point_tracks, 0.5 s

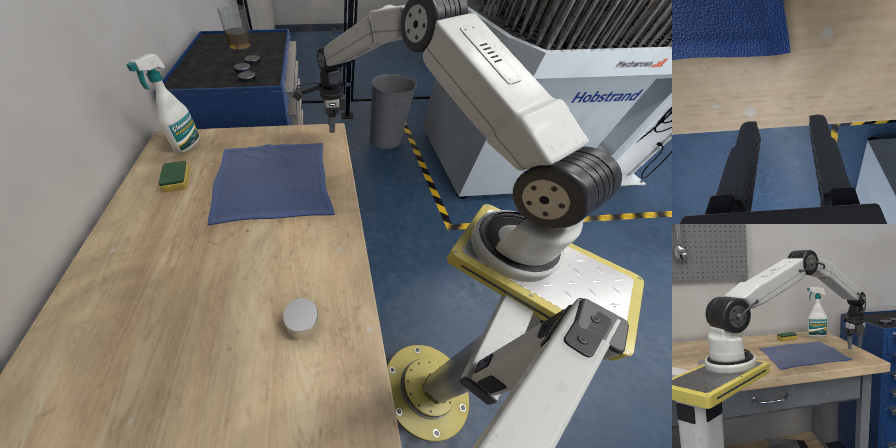R -14 -312 851, 0 64 77, -12 -77 63, 34. Camera 531, 0 -64 -77
0: (330.0, 84.4, 0.759)
1: (331.5, 128.4, 0.834)
2: (329.7, 119.3, 0.868)

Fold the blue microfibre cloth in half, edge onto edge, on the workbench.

0: (312.3, 100.3, 0.789)
1: (315.3, 141.3, 0.864)
2: (314.1, 132.1, 0.898)
